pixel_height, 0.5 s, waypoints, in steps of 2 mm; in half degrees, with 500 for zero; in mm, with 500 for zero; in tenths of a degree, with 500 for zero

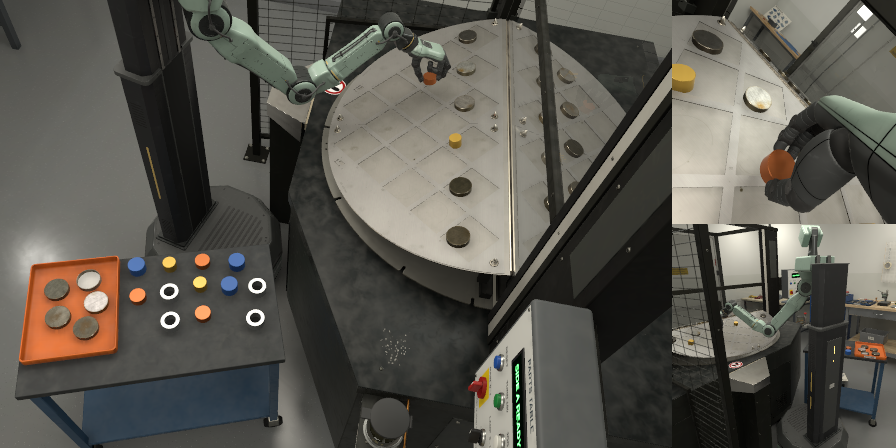R 443 1279 1556, 23 97 -6, 96 -23 14, 37, tips 19 26 149, 31 82 150, 9 82 149, -13 52 68. Base. Camera 2292, 8 81 58, 100 -9 0

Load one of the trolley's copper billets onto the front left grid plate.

R435081483501495498486t504537488i497480494m499483494r500500500 B500500500
